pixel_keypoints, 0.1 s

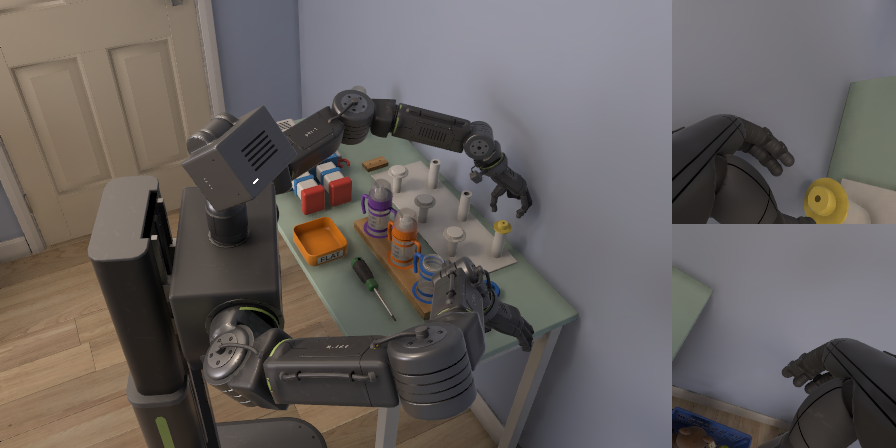R 295 212 1173, 0 74 67, 100 -6 7, 80, tips 13 -7 104, 18 86 105, 3 86 105, -11 86 102, -24 85 87. L 411 -33 1524, 0 74 67, -97 -17 18, 44, tips 13 -11 104, 20 -67 106, 5 -68 105, -8 -34 55, -18 -33 51. Base. Camera 1147, 0 -74 -67

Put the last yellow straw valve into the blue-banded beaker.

R670605500630673500685667500t500499500i500501500r500499500l500500500 L678423503657480502681485503t500500500i500500500m500500500r500500500l500500500 B500500500
